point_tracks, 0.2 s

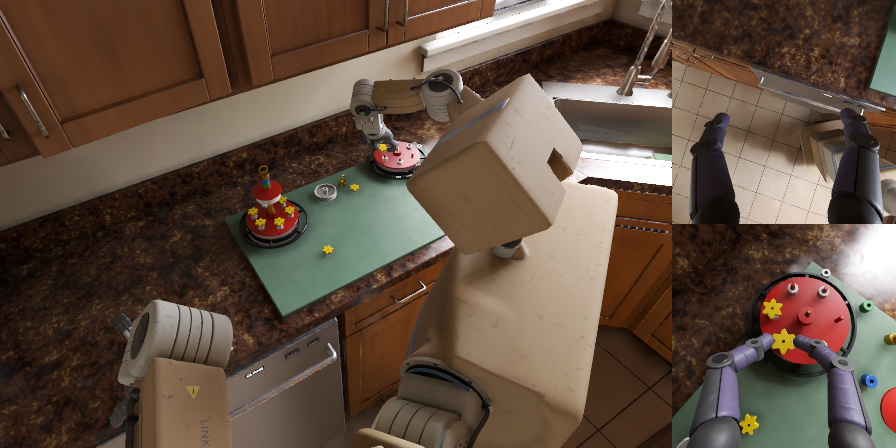R 149 -241 1395, 26 18 95, 93 24 -30, 22, tips 0 -20 145, 0 18 146. L -264 237 663, -33 43 84, 63 -56 53, 126, tips 0 75 146, 0 -74 147. Base. Camera 917, -4 -71 -70
0: (375.6, 132.5, 1.281)
1: (375.7, 145.7, 1.401)
2: (388.4, 148.1, 1.389)
3: (0.000, -0.020, 0.145)
4: (0.000, 0.018, 0.146)
10: (158.6, 368.7, 0.562)
11: (198.1, 345.9, 0.701)
12: (116.0, 419.4, 0.624)
13: (0.000, 0.075, 0.146)
14: (0.000, -0.074, 0.147)
base: (0.000, 0.000, 0.000)

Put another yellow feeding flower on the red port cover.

0: (390.0, 121.6, 1.289)
1: (391.9, 136.1, 1.406)
2: (400.0, 137.8, 1.398)
3: (0.000, -0.010, 0.142)
4: (0.000, 0.004, 0.141)
10: (158.4, 368.3, 0.562)
11: (197.9, 345.5, 0.701)
12: (115.9, 419.1, 0.624)
